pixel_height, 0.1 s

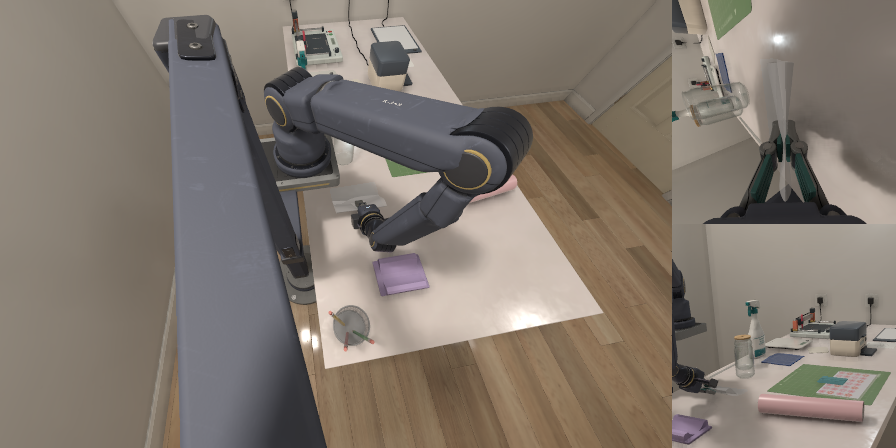R 75 605 385, -14 59 79, 11 80 -58, 1. Camera 637, 0 89 47, 100 0 0

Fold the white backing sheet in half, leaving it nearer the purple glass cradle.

R359208025480500496499
